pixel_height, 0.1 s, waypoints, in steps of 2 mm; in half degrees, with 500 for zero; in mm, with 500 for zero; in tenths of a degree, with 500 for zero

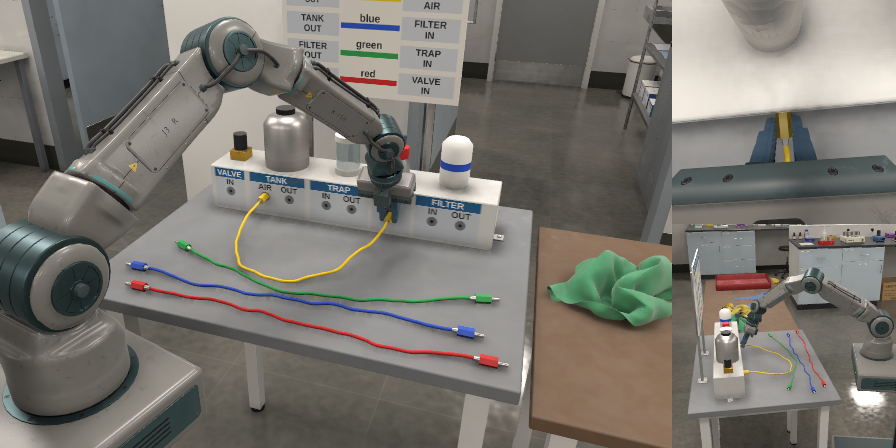R 118 552 1102, 13 91 39, 94 1 -33, 16. Base. Camera 1450, 0 46 89, 100 -1 0

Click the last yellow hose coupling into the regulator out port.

R388215449501500500524 B500500499
